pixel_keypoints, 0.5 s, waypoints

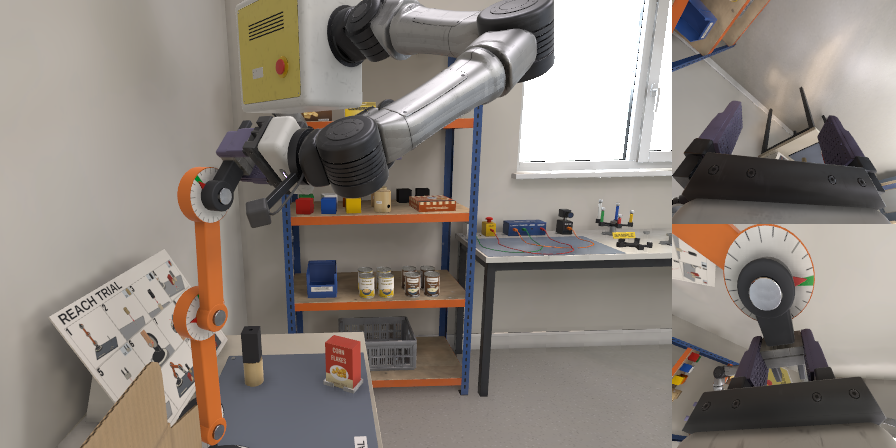R -130 -92 567, -87 -8 49, -38 -54 -76, 41. L 196 -260 1591, 2 98 21, 65 15 -74, 94. Base. Camera 536, -2 -98 -21

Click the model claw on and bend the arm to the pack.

R516452675452469634447424686 L550350500 B500500500
